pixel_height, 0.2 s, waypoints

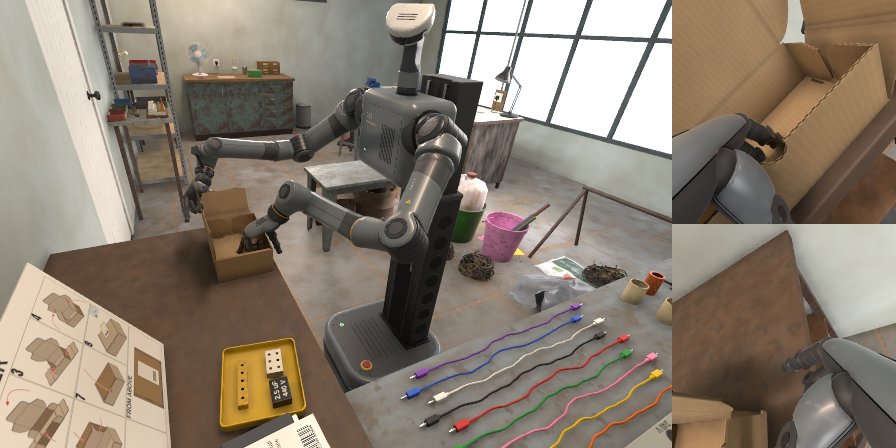R -418 539 1010, 56 41 -72, -77 59 -26, 66, tips 18 -7 122, 29 106 124, 6 44 75, -13 40 67. L -208 602 870, -1 100 1, 98 1 19, 72, tips 17 13 122, 29 -108 123, 6 -44 75, -13 -40 67. Base. Camera 614, 2 49 87, 100 -4 0

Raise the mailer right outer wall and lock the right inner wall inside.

R198212078502497483499t500500500i500499501m500500501r500500500 L259253004500500496498t500500500i500501500m500500500r500500500 B500500500
